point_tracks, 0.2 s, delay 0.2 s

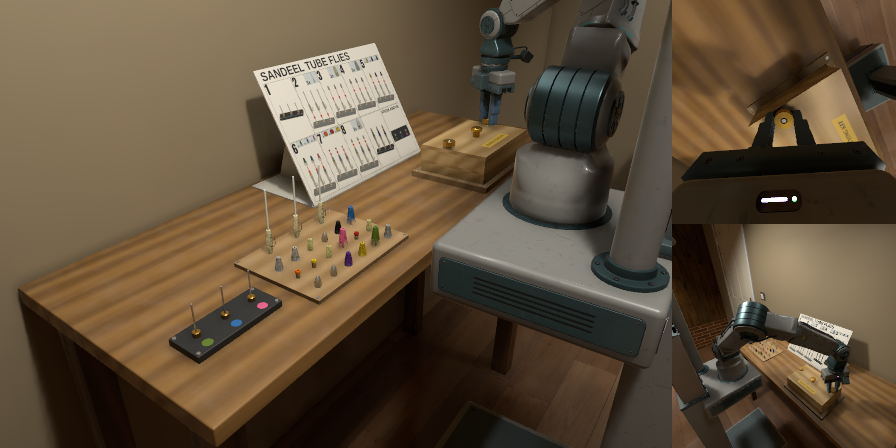R 382 -266 1345, 2 89 46, 38 42 -82, 26. Base. Camera 480, -3 -89 -46
0: (492.9, 68.2, 1.290)
1: (481.7, 114.7, 1.364)
2: (493.1, 119.4, 1.326)
base: (0.000, 0.000, 0.000)

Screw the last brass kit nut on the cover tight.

0: (492.9, 67.5, 1.289)
1: (483.8, 113.2, 1.370)
2: (491.0, 119.6, 1.320)
